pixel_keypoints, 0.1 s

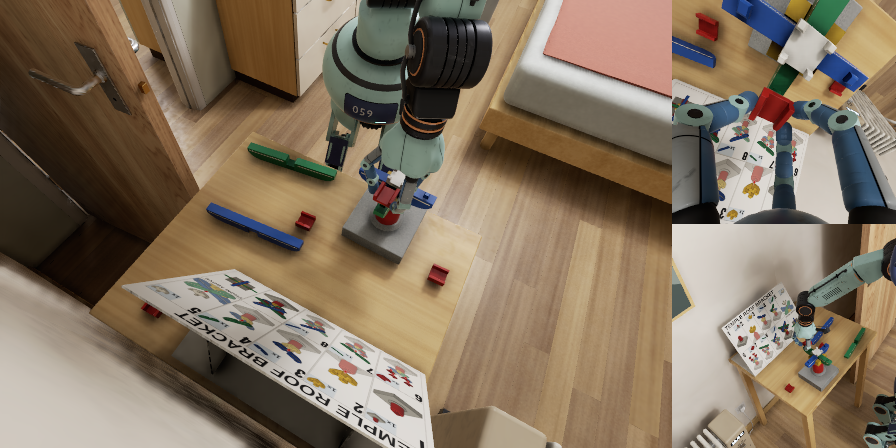R 99 -46 617, -11 59 80, 86 46 -22, 30, tips 0 -37 147, 13 8 147, -14 8 146. Camera 709, 5 -50 -87

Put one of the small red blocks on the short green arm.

R577378502548451499566465504t500511497i498493498m503493498
